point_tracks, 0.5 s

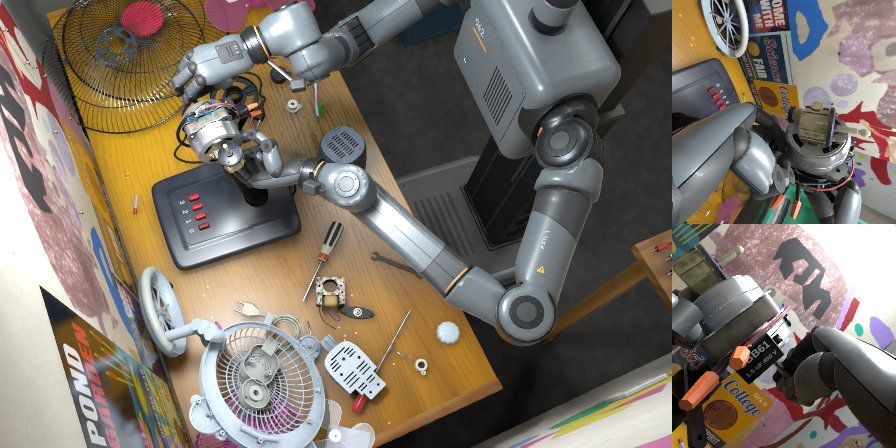R -256 -220 1153, -66 39 64, -63 18 -76, 0, tips 15 44 121, 24 49 124, 6 49 121, -14 43 56. L -172 -149 1149, -63 -77 -4, 66 -51 -55, 0, tips 18 -36 107, 24 -53 108, 6 -45 63, -13 -42 57. Base. Camera 1384, 4 -38 -93
0: (225.7, 58.2, 1.075)
1: (191.9, 95.8, 1.160)
2: (182.7, 96.2, 1.145)
3: (0.015, 0.044, 0.121)
4: (0.024, 0.049, 0.124)
5: (0.006, 0.049, 0.121)
6: (-0.014, 0.043, 0.056)
10: (279.9, 190.4, 1.154)
11: (239.0, 133.2, 1.144)
12: (232.3, 140.0, 1.155)
13: (0.018, -0.036, 0.107)
14: (0.024, -0.053, 0.108)
15: (0.006, -0.045, 0.063)
16: (-0.013, -0.042, 0.057)
base: (0.000, 0.000, 0.000)

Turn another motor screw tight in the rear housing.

0: (226.3, 58.0, 1.074)
1: (192.4, 95.6, 1.158)
2: (183.1, 96.1, 1.143)
3: (0.022, 0.071, 0.106)
4: (0.023, 0.032, 0.115)
5: (0.006, 0.041, 0.116)
6: (-0.013, 0.043, 0.057)
10: (286.8, 184.7, 1.154)
11: (239.1, 132.4, 1.137)
12: (233.4, 140.3, 1.155)
13: (0.018, -0.032, 0.107)
14: (0.025, -0.060, 0.108)
15: (0.006, -0.045, 0.066)
16: (-0.013, -0.042, 0.059)
